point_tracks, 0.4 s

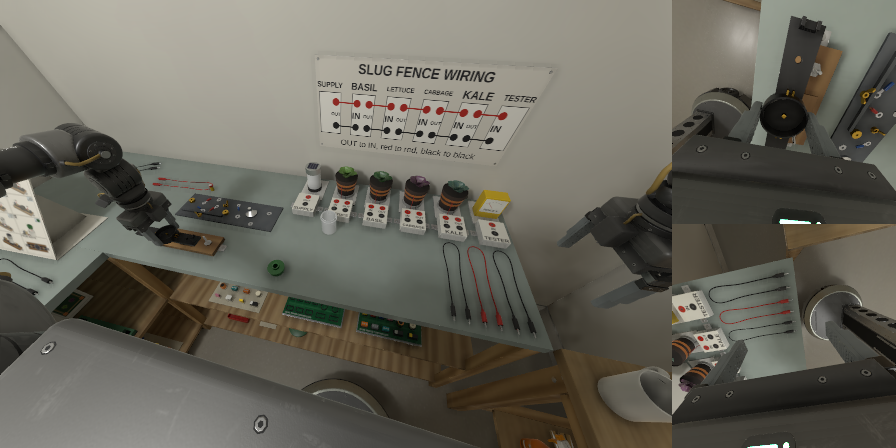R 436 79 394, 0 66 75, -18 74 -65, 110. L -512 28 675, 0 66 75, 22 -73 64, 59. Base. Camera 618, 0 -66 -75
0: (656.9, 222.7, 0.304)
1: (564.9, 239.0, 0.436)
2: (605.7, 303.9, 0.351)
10: (138.9, 203.5, 0.585)
11: (174.2, 222.7, 0.701)
12: (155.5, 242.7, 0.650)
base: (0.000, 0.000, 0.000)

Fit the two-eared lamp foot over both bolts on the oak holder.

0: (656.6, 222.5, 0.304)
1: (564.8, 238.9, 0.437)
2: (605.5, 303.7, 0.352)
10: (156.5, 199.9, 0.620)
11: (186.2, 219.9, 0.733)
12: (171.7, 236.3, 0.688)
